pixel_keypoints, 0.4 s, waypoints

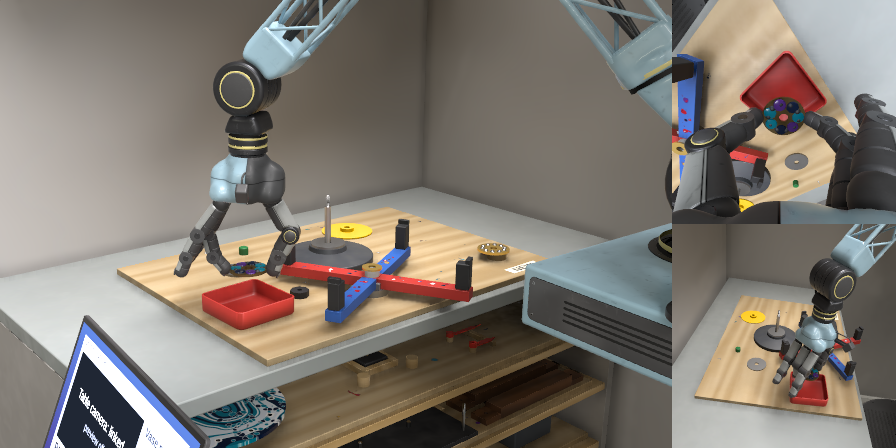R -138 60 1389, -3 95 30, -100 -4 4, 54, tips 0 -40 176, 30 100 175, 0 37 178, -30 102 174. Camera 559, 0 -96 -29

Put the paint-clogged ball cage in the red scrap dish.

R410459499428569499392567499t500510498i500501500m500484497r500506496
